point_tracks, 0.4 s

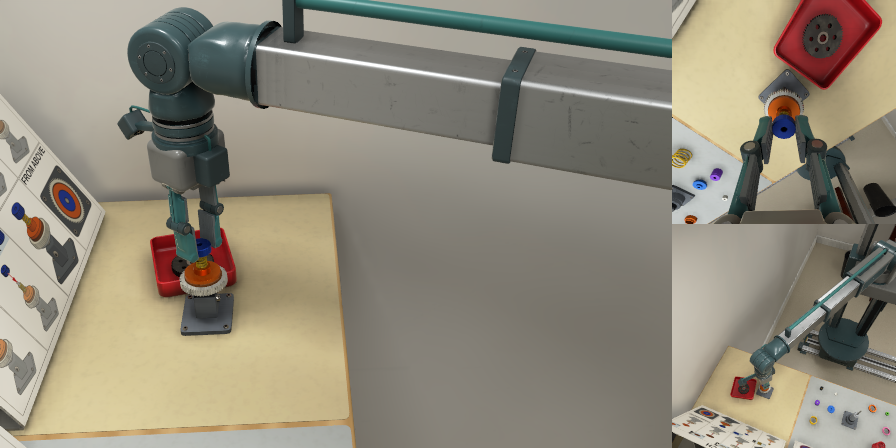R -158 18 941, 2 84 54, 61 -44 66, 25. Camera 634, -1 -84 -54
0: (185.7, 145.6, 0.876)
1: (183.3, 247.8, 0.926)
2: (211.4, 230.3, 0.956)

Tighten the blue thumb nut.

0: (185.8, 145.4, 0.876)
1: (188.9, 239.9, 0.939)
2: (206.5, 237.8, 0.942)
